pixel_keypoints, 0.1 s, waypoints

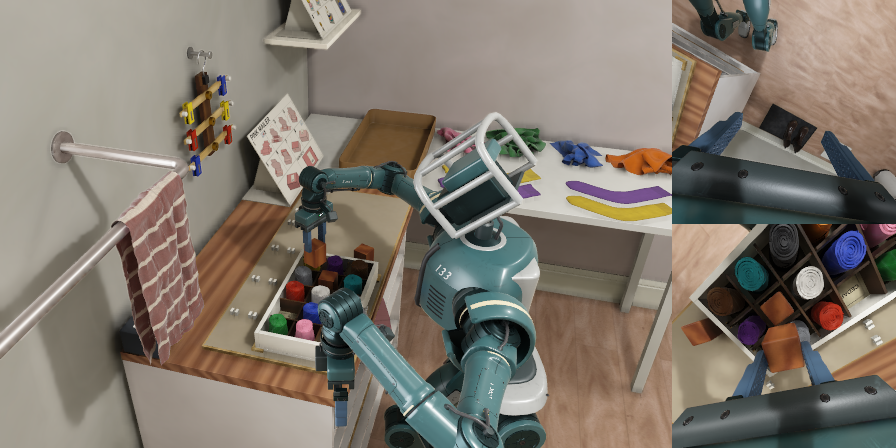R -60 55 1819, 0 84 55, -65 42 -64, 47. L 8 321 1201, 1 84 55, 2 55 -84, 110. Base. Camera 1210, 0 -84 -54

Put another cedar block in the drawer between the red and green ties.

R459502454466549456455565454 L503682501504793500503714500 B500500500
